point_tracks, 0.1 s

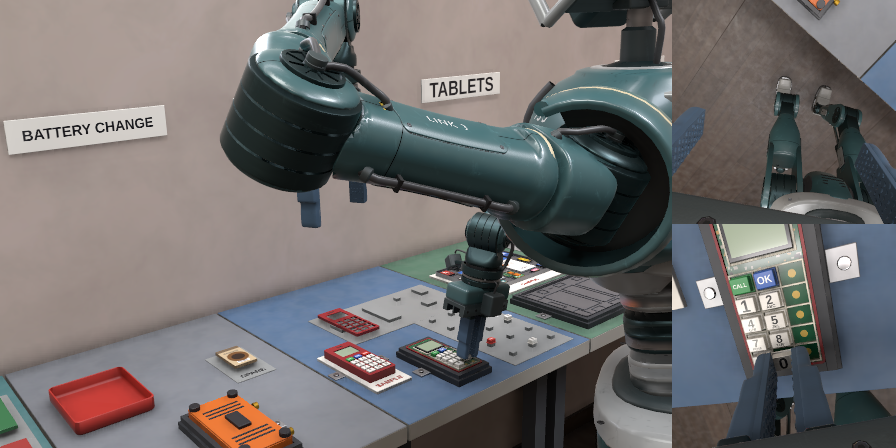R 227 216 1230, -13 97 22, 79 -4 61, 13. L 0 -23 831, 5 96 26, 45 -25 86, 110. Base. Camera 1401, -4 -97 -26
0: (478.6, 282.5, 1.204)
1: (460.3, 350.1, 1.220)
2: (473.2, 347.4, 1.240)
10: (329.6, 98.4, 0.800)
11: (358.7, 190.8, 0.886)
12: (307.9, 216.5, 0.775)
base: (0.000, 0.000, 0.000)

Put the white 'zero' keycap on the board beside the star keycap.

0: (478.2, 284.5, 1.203)
1: (460.5, 352.1, 1.220)
2: (472.3, 349.6, 1.238)
10: (329.7, 98.4, 0.800)
11: (358.8, 190.8, 0.887)
12: (308.0, 216.5, 0.775)
